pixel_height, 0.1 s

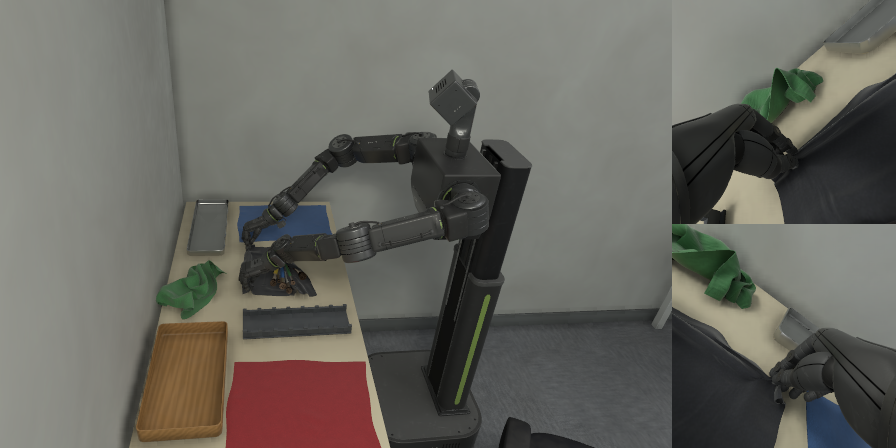R -234 1046 1517, -16 98 -15, -98 -17 -9, 0, tips 15 42 104, 21 47 107, 4 40 104, -11 39 102, -23 41 92. L -208 1046 1303, -18 98 7, 98 17 9, 0, tips 13 -34 105, 19 -44 106, 3 -41 105, -11 -39 102, -23 -41 92. Base. Camera 1069, 4 52 85, 100 -7 0

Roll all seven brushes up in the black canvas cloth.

R249244024500500500509t499485501i498507499m500513501r500516500l499519501 L247282024500500500512t499511500i499488500m500487500r499481501l499482501 B500500500
